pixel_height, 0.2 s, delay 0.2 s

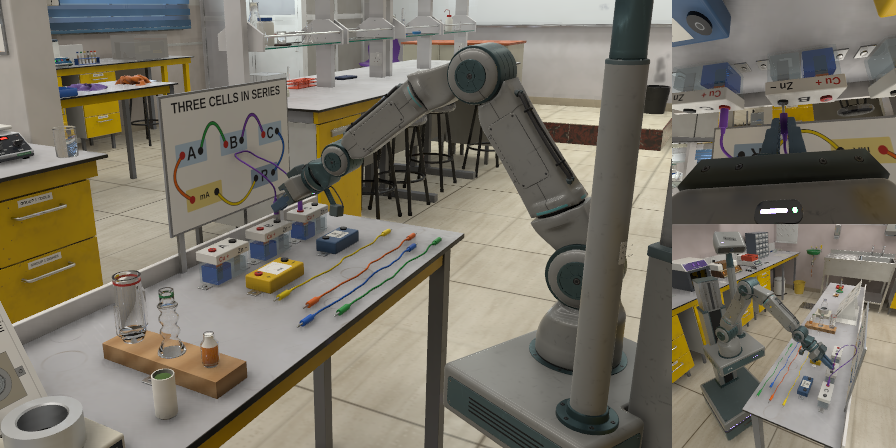R -135 419 1462, -64 59 48, -58 2 -81, 10. Base. Camera 530, 0 30 95, 100 2 0

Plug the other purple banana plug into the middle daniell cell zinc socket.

R279214090500500500491 B500500500
